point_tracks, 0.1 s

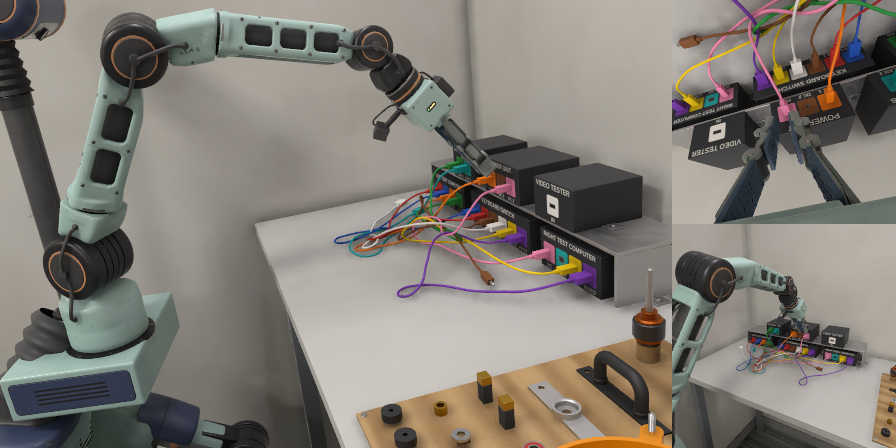R 251 -106 1078, 72 61 34, -19 -29 94, 17. Base. Camera 444, -14 -94 -32
0: (433.6, 115.4, 1.038)
1: (484.0, 163.7, 1.061)
2: (475.3, 159.6, 1.095)
base: (0.000, 0.000, 0.000)

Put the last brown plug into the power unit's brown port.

0: (423.6, 113.5, 1.034)
1: (474.5, 163.9, 1.047)
2: (468.9, 159.3, 1.082)
